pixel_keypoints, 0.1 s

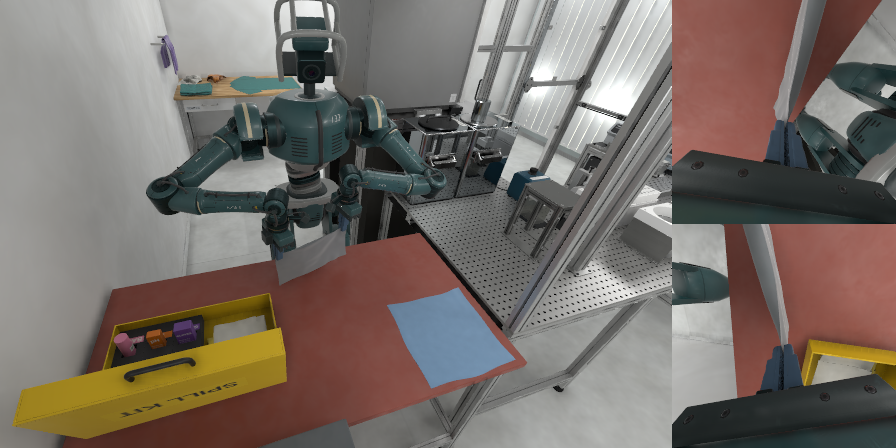R -180 97 983, -10 74 66, 60 58 -56, 3. L 23 9 1108, -10 75 66, -60 -57 56, 3. Base. Camera 843, 4 -80 -60

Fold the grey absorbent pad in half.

R440502498438540501443550496 L509462500502499502508506497 B500500500
